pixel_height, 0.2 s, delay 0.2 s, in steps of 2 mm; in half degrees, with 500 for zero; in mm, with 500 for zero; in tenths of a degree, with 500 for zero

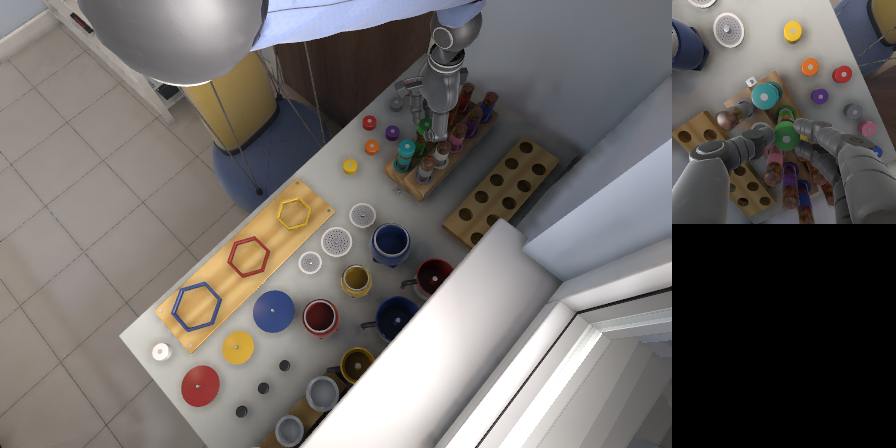R 165 732 501, 0 100 -1, -19 1 98, 23, tips 0 -22 176, 15 22 178, -15 25 178. Base. Camera 1655, -4 94 35, 100 4 0

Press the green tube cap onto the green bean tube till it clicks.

R424125460500500501485t500538479i500470487m500467486
